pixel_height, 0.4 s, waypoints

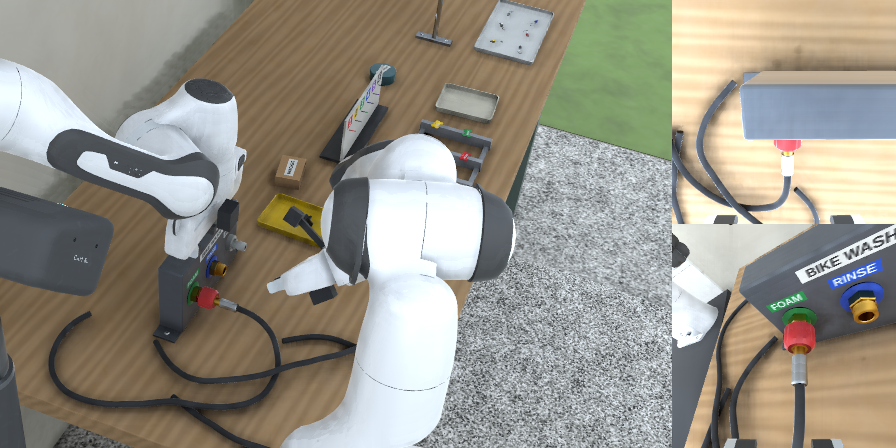R 20 1193 1250, -86 50 -5, 25 52 82, 28. L -107 1118 1266, -2 100 1, 35 0 94, 48. Camera 1320, 6 64 76, 100 -9 0

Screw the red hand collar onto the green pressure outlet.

R318280134527456474500 L198213251498500498500
